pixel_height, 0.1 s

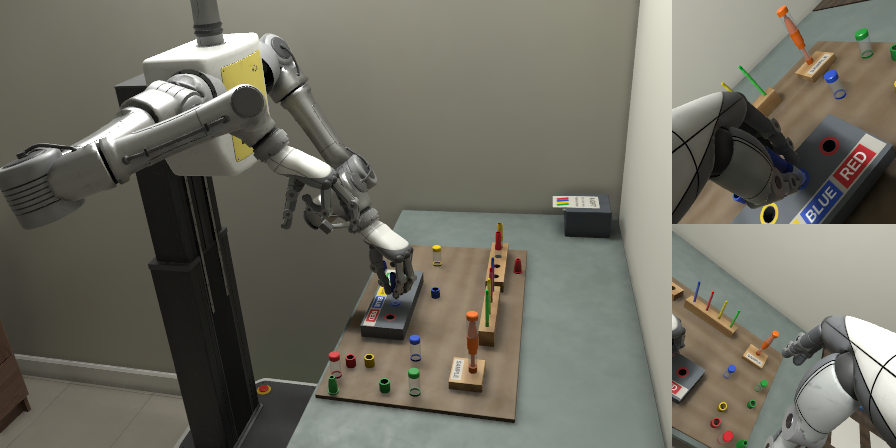R -75 468 1029, 0 100 0, 96 0 -28, 104, tips 9 -10 133, 26 112 135, 7 113 135, -11 43 71. L 54 719 1196, 4 100 -6, -80 7 59, 8, tips 17 -38 134, 26 -62 135, 7 -63 135, -11 -46 60. Camera 793, -4 42 91, 100 10 0

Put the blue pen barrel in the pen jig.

R319221325500500500500t500500500i500500500r499500501 L393289073500500500501t500500499i500499500m500499500r500501500
